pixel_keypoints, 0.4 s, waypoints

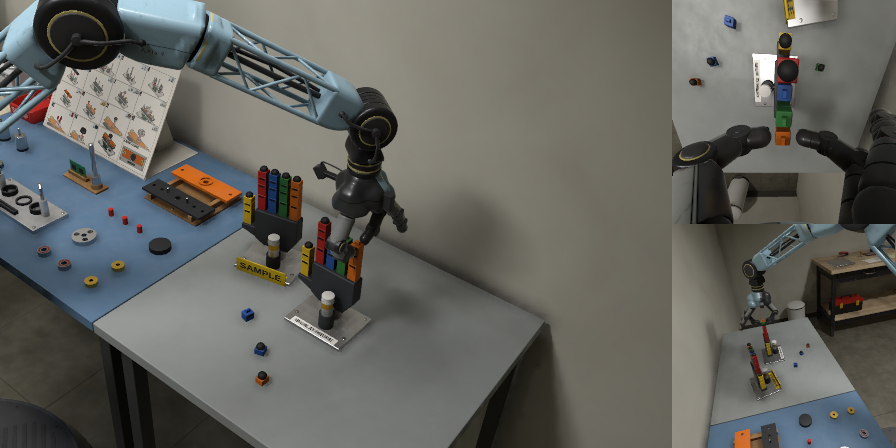R 40 46 1359, -5 79 61, 60 -46 65, 29, tips 0 -28 157, 30 113 166, 0 25 160, -30 110 168. Base. Camera 1022, 7 -81 -58

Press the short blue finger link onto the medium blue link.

R516414473506505475518487474t500501501i500510491m500499500r500514489 B500500500
